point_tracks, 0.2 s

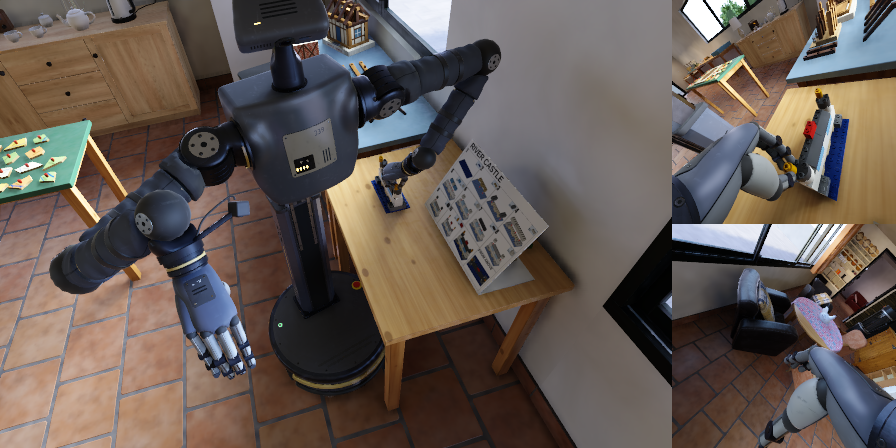R -165 178 640, 8 68 73, 48 61 -63, 96, tips 15 -12 123, 21 106 124, 4 106 125, -13 107 122, -28 104 102. L 212 -139 1404, 14 56 81, 86 35 -38, 7, tips 15 -32 124, 24 -54 125, 6 -54 125, -10 -43 56, -22 -42 51. Base. Camera 1075, -8 -68 -73
0: (210.2, 291.9, 0.552)
1: (222.7, 306.0, 0.676)
2: (245.7, 362.4, 0.603)
3: (0.015, -0.012, 0.123)
4: (0.021, 0.106, 0.124)
5: (0.004, 0.106, 0.125)
6: (-0.013, 0.107, 0.122)
7: (-0.028, 0.104, 0.102)
10: (394.1, 160.6, 1.307)
11: (398.1, 185.1, 1.399)
12: (391.1, 182.7, 1.409)
13: (0.015, -0.032, 0.124)
14: (0.024, -0.054, 0.125)
15: (0.006, -0.054, 0.125)
16: (-0.010, -0.043, 0.056)
17: (-0.022, -0.042, 0.051)
base: (0.000, 0.000, 0.000)

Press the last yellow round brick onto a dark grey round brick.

0: (210.3, 292.0, 0.552)
1: (222.7, 306.1, 0.676)
2: (245.8, 362.4, 0.604)
10: (394.1, 161.0, 1.308)
11: (397.2, 185.2, 1.401)
12: (392.0, 183.5, 1.409)
13: (0.015, -0.043, 0.121)
14: (0.023, -0.049, 0.124)
15: (0.006, -0.048, 0.123)
16: (-0.011, -0.042, 0.056)
17: (-0.021, -0.041, 0.052)
